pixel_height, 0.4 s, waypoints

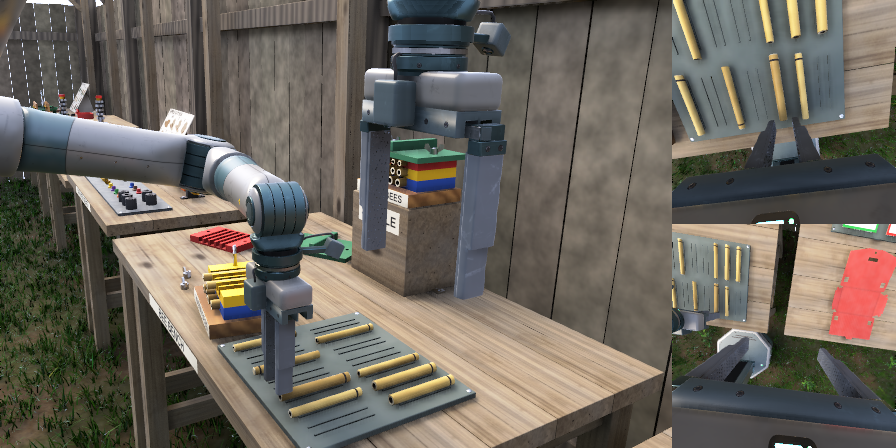R 77 174 502, 0 100 0, 51 0 -86, 128. L -77 455 757, 0 100 0, 50 0 -87, 31. Base. Camera 495, 1 28 96, 100 -2 0

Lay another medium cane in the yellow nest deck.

R415256322500500500500 L277391016500500500499 B500499500
